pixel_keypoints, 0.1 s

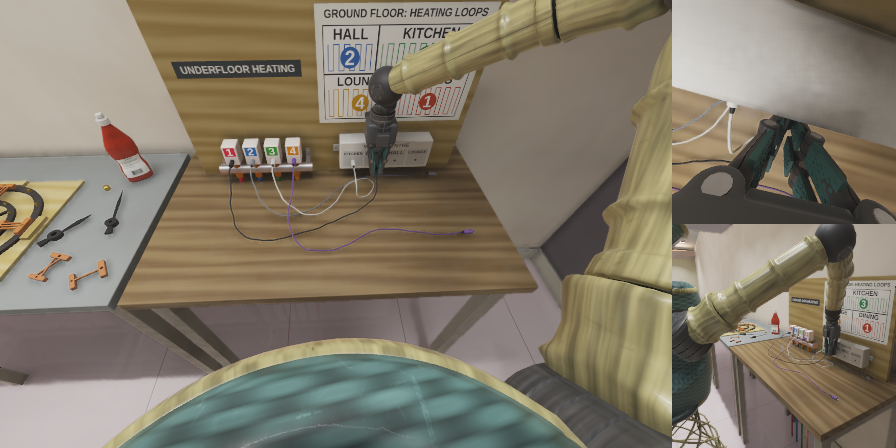R 121 -178 819, 0 65 76, 100 -3 2, 12. Base. Head -12 49. Camera 594, 0 -65 -76

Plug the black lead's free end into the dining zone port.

R543355504535410504542409503 B500500500 E501500
